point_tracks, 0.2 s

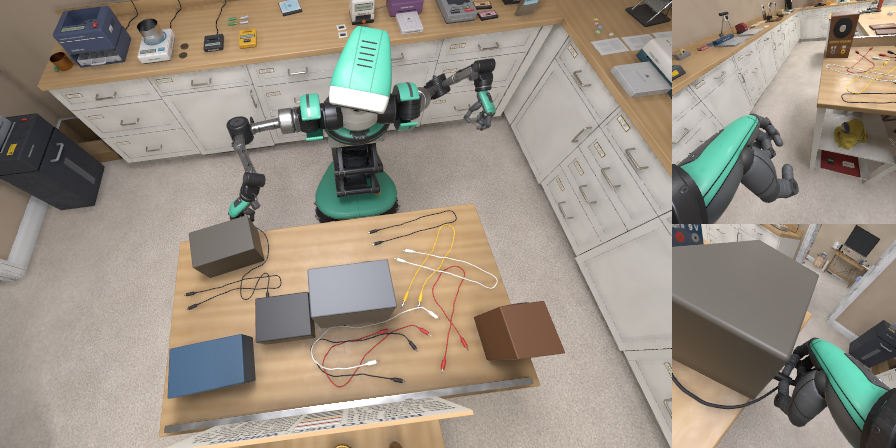R -365 3 1216, 12 61 78, -94 32 -10, 0, tips 17 36 105, 19 56 108, 7 45 62, -10 43 56, -22 42 51. L 562 -401 1239, -32 66 68, -65 -67 34, 17, tips 17 -24 107, 17 -69 108, 6 -43 74, -10 -40 66, -21 -40 59. Base. Camera 1110, -5 -42 -90
0: (233.4, 204.2, 1.122)
1: (247.4, 222.9, 1.217)
2: (242.6, 224.4, 1.215)
3: (0.017, 0.036, 0.105)
4: (0.019, 0.056, 0.108)
5: (0.007, 0.045, 0.062)
6: (-0.010, 0.043, 0.056)
7: (-0.022, 0.042, 0.051)
10: (490.9, 98.6, 1.157)
11: (467.7, 123.4, 1.245)
12: (475.0, 128.5, 1.233)
13: (0.017, -0.024, 0.107)
14: (0.017, -0.069, 0.108)
15: (0.006, -0.043, 0.074)
16: (-0.010, -0.040, 0.066)
17: (-0.021, -0.040, 0.059)
base: (0.000, 0.000, 0.000)

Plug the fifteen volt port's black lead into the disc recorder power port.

0: (234.2, 205.1, 1.122)
1: (248.1, 223.7, 1.217)
2: (243.3, 225.3, 1.215)
3: (0.019, 0.057, 0.091)
4: (0.024, 0.034, 0.089)
6: (-0.010, 0.044, 0.055)
7: (-0.021, 0.042, 0.051)
10: (491.0, 98.7, 1.157)
11: (467.7, 123.5, 1.245)
12: (475.1, 128.6, 1.233)
13: (0.017, -0.024, 0.106)
16: (-0.010, -0.040, 0.067)
